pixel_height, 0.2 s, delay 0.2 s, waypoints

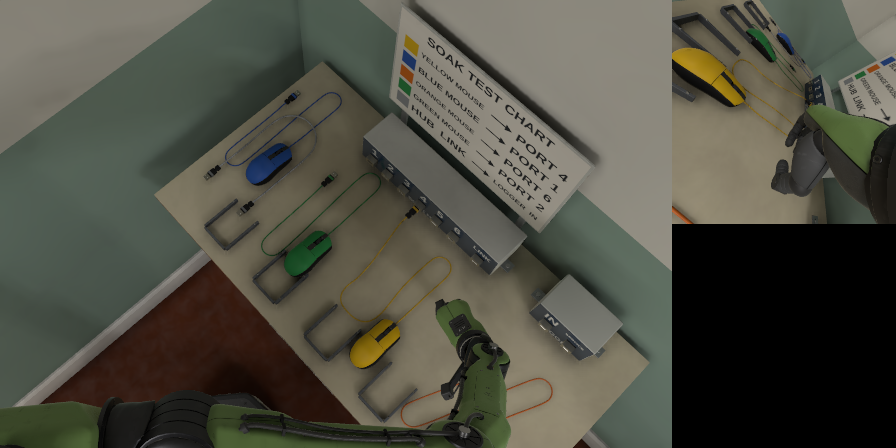R 229 1312 265, 27 95 14, -49 1 87, 13, tips 17 27 106, 17 67 107, 6 43 74, -10 40 66. Base. Camera 1376, -1 94 35, 100 1 0

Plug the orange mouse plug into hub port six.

R456324065499500500501t500500501i500500500m500500499r500500499 B479500487
